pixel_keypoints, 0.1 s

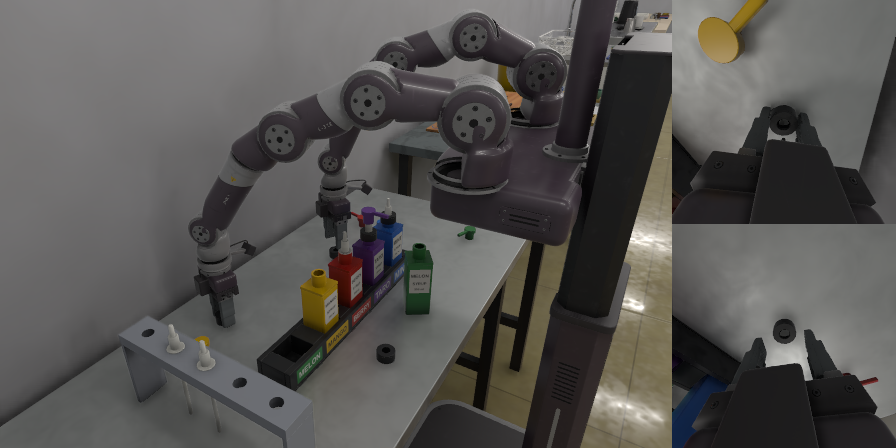R -1 38 1293, 3 89 46, -44 -40 80, 56. L -249 202 1079, 3 89 46, -59 -36 72, 39. Base. Camera 688, -3 -89 -46

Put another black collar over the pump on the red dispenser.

R497459500 L380566500386630487389637513 B500500500
